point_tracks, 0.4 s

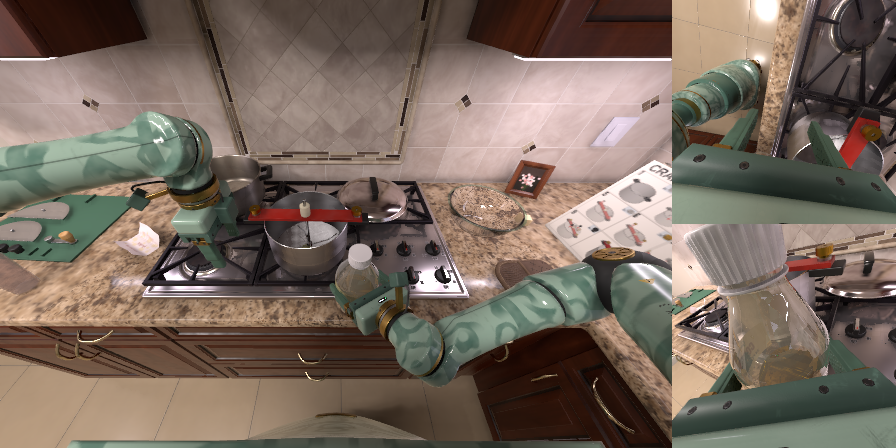R 41 129 518, -47 -33 82, 87 -35 36, 91. L -220 44 450, 0 71 70, 1 -70 71, 70. Base. Head 0 45. Camera 593, 0 -71 -71
0: (387.2, 312.8, 0.420)
1: (331.7, 289.6, 0.497)
2: (372.1, 268.5, 0.538)
10: (200.0, 197.5, 0.365)
11: (232.8, 228.5, 0.482)
12: (216.7, 263.3, 0.418)
base: (0.000, 0.000, 0.000)
head: (0.001, 0.785)

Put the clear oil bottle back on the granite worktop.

0: (387.1, 312.8, 0.419)
1: (333.5, 288.6, 0.499)
2: (370.4, 269.4, 0.535)
10: (199.7, 197.6, 0.365)
11: (232.6, 228.6, 0.481)
12: (216.4, 263.5, 0.418)
base: (-0.051, 0.045, 0.000)
